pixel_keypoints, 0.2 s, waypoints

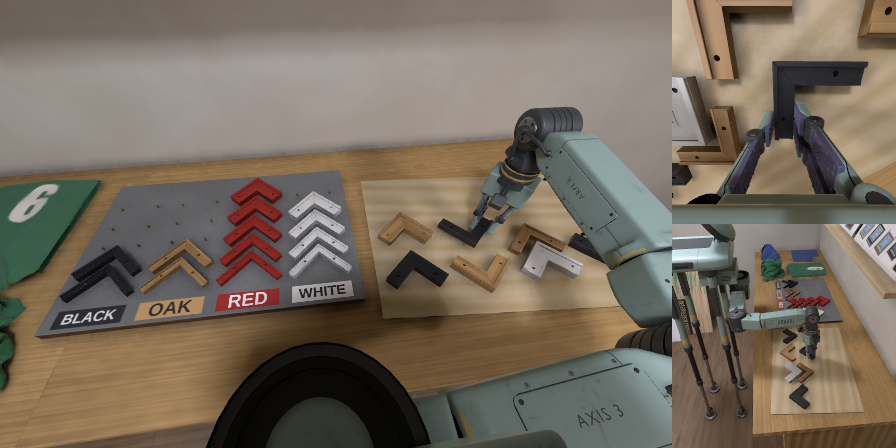R 356 -2 637, 1 64 77, -74 -51 43, 23. Base. Head -8 50. Camera 526, 0 -64 -77

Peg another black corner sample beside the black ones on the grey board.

R676427465657493472643481468 B500500500 E500500
